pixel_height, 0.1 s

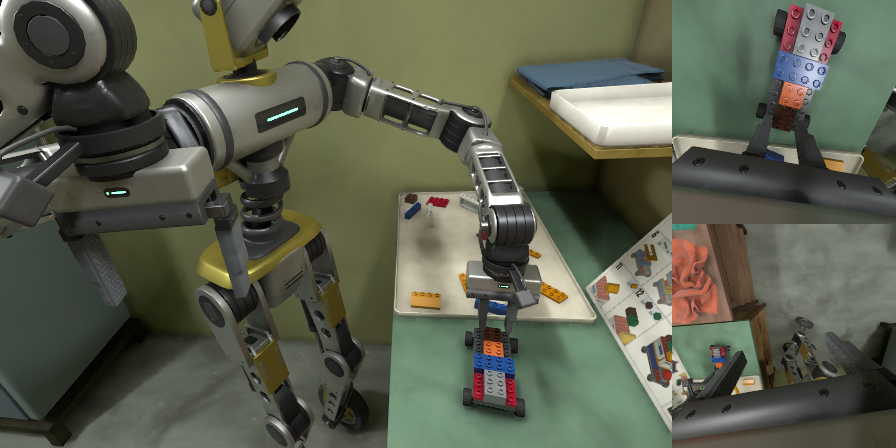R -169 209 271, 0 100 0, -100 0 2, 110. L 235 533 502, 0 100 0, -97 0 26, 32. Base. Camera 609, -5 51 86, 99 10 0

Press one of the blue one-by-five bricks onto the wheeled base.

R175285400 L495314080500479500500
